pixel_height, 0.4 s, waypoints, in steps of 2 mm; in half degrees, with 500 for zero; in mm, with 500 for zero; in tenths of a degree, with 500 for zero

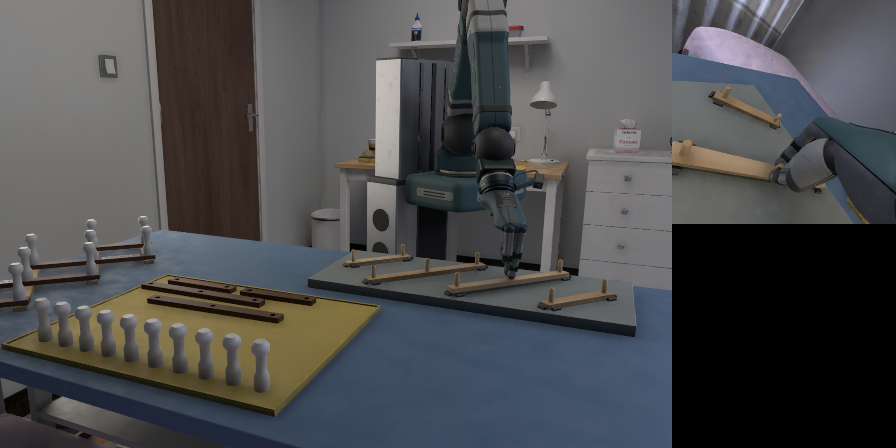R 302 298 960, 1 100 -5, -9 -5 -99, 0, tips 15 37 125, 16 56 126, 6 44 69. Base. Camera 1127, 0 22 98, 100 1 0

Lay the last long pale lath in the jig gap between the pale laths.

R509269413t500505499i500495499m500500500 B500500500
